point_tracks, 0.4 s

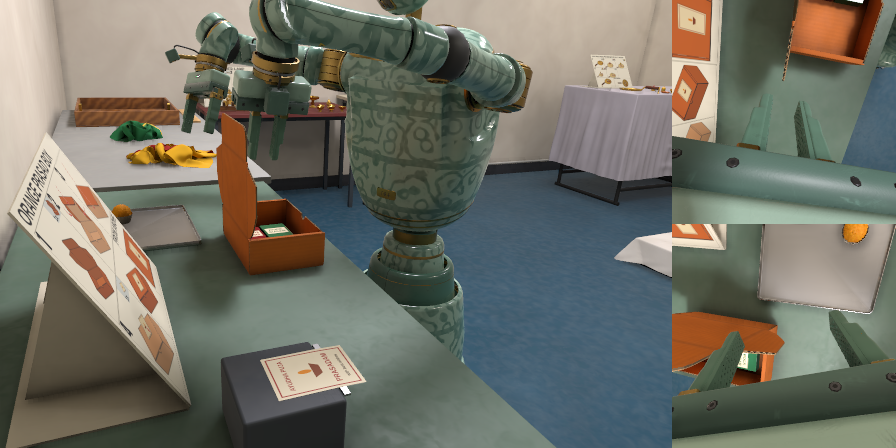R -304 -212 1134, -20 98 -1, -69 -14 71, 88. L -117 -118 833, -19 85 49, 92 -1 38, 24. Base. Camera 428, 4 -94 -34
0: (207.9, 73.1, 1.135)
1: (209.5, 126.5, 1.096)
2: (184.8, 126.3, 1.173)
10: (272.5, 76.6, 0.774)
11: (275.8, 150.6, 0.842)
12: (249.0, 149.4, 0.825)
base: (0.000, 0.000, 0.000)

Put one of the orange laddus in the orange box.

0: (165.1, 99.2, 1.094)
1: (160.1, 156.5, 1.058)
2: (139.2, 150.6, 1.135)
10: (272.5, 76.7, 0.774)
11: (275.8, 150.7, 0.841)
12: (249.0, 149.6, 0.824)
